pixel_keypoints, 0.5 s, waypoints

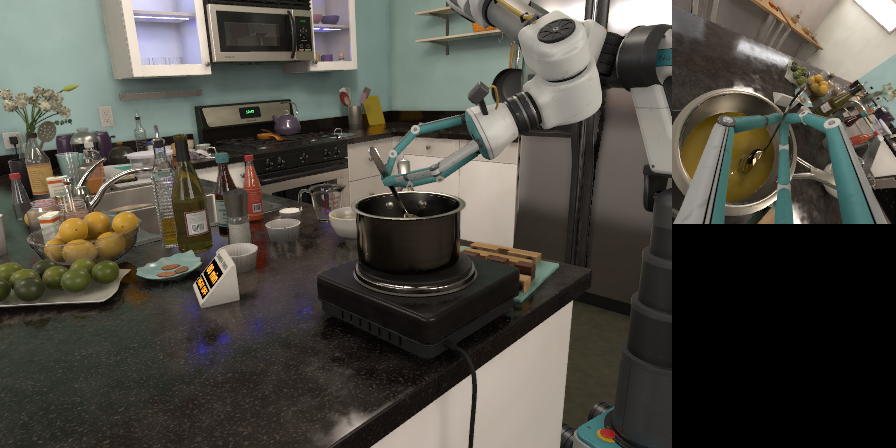R 85 -72 773, -87 42 25, 5 -44 90, 0, tips 0 -8 198, 3 2 198, -3 2 199. Base. Camera 371, -5 -96 -28

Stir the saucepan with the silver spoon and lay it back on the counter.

R611386504539438477539417524t500523490i468482482m531482482 B500500500
